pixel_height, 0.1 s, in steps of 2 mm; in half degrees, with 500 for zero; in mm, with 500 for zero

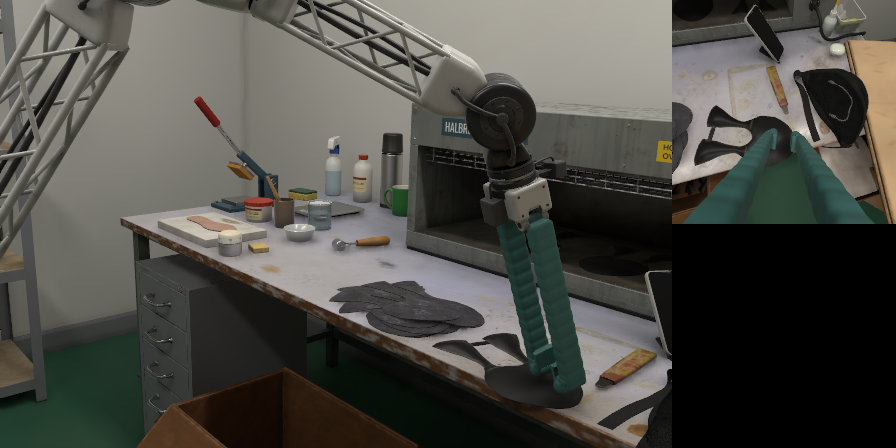R 343 443 963, 31 94 11, 33 0 -94, 34. Camera 1244, 0 23 97, 100 -2 0

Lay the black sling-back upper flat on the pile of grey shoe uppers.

R553376392500500500500
